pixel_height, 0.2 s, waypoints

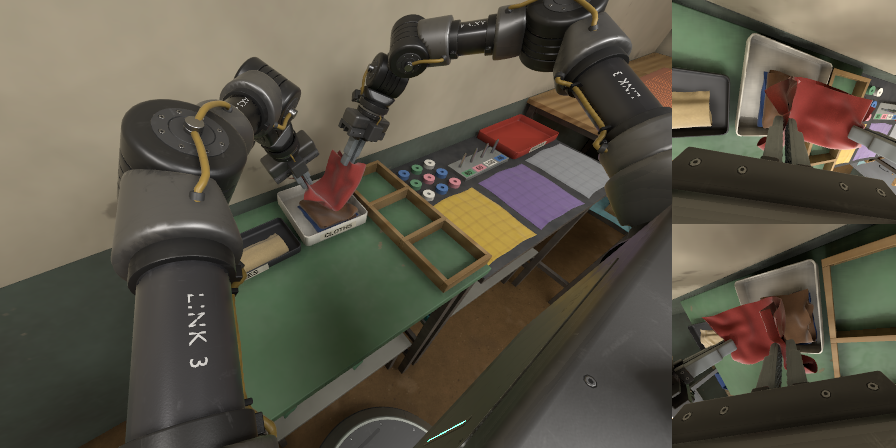R 51 448 628, -34 92 -18, 78 38 49, 8. L -53 467 562, 28 91 29, 78 -39 48, 5. Base. Camera 615, 3 74 67, 100 -5 0

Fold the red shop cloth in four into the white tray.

R354156167500500500497 L309193098506499494498 B499500500
